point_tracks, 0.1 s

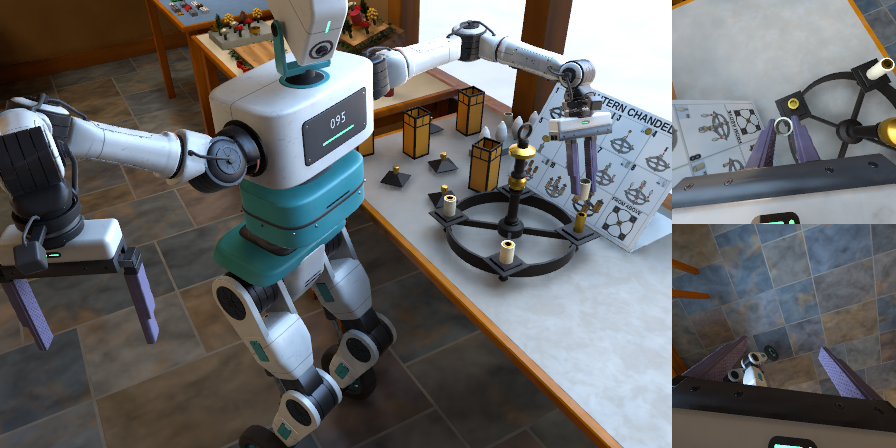R -309 143 778, 5 81 59, -100 6 0, 128. L 572 -83 1391, 14 97 19, -98 17 -14, 28. Base. Camera 1701, -5 -81 -59
0: (67.3, 262.0, 0.708)
1: (153.4, 329.8, 0.778)
2: (39.4, 336.9, 0.778)
10: (579.5, 135.2, 1.368)
11: (573.1, 188.7, 1.387)
12: (592.0, 185.4, 1.394)
base: (0.000, 0.000, 0.000)

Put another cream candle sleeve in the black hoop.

0: (67.3, 262.3, 0.708)
1: (153.4, 330.1, 0.778)
2: (39.3, 337.2, 0.778)
10: (580.2, 141.3, 1.346)
11: (579.3, 194.6, 1.368)
12: (587.4, 193.1, 1.371)
